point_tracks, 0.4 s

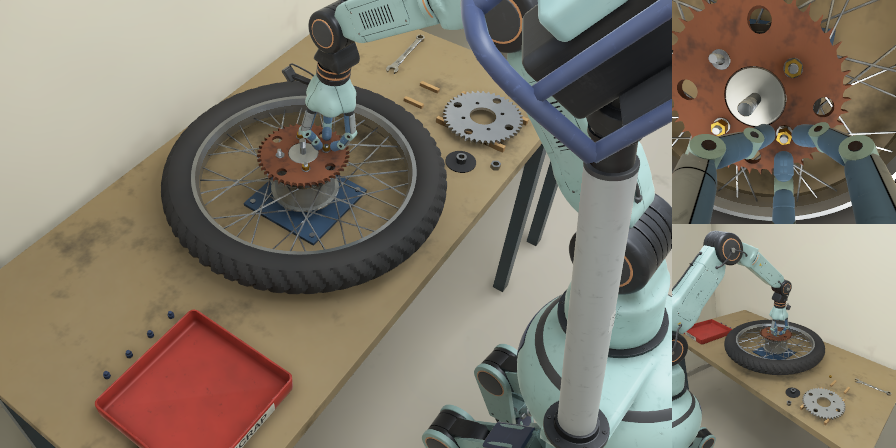R -17 -159 1374, -8 66 74, 86 -33 39, 19, tips 0 -18 147, 15 8 146, -15 8 146. Base. Camera 1083, -1 -66 -75
0: (330.9, 88.6, 1.285)
1: (317.0, 142.2, 1.367)
2: (334.6, 136.4, 1.381)
3: (0.000, -0.018, 0.147)
4: (0.015, 0.008, 0.146)
5: (-0.015, 0.008, 0.146)
base: (0.000, 0.000, 0.000)

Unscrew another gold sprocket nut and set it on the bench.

0: (331.1, 89.5, 1.286)
1: (316.2, 137.5, 1.378)
2: (335.5, 142.6, 1.373)
3: (0.000, -0.017, 0.146)
4: (0.015, 0.008, 0.147)
